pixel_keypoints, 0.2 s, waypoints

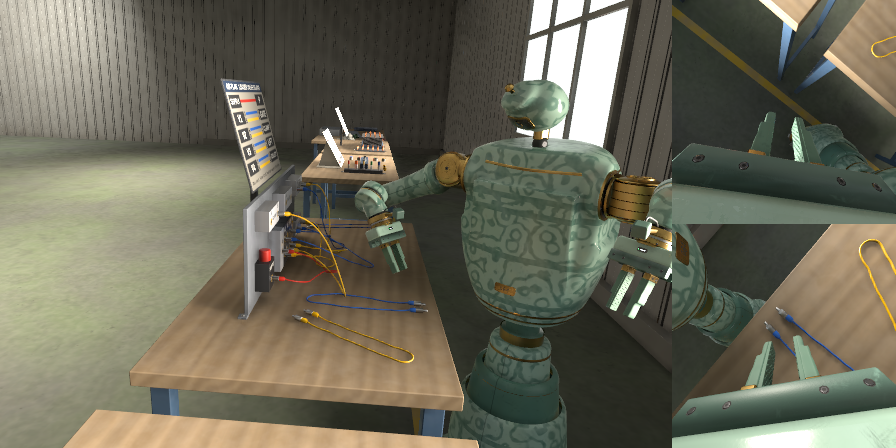R 172 118 1322, 35 93 -12, -68 16 -71, 27. L 520 151 873, -41 91 9, -37 -26 89, 25. Base. Camera 1429, 4 -96 -27

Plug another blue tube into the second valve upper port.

R547511496570567502562573499 L814533500 B500500501
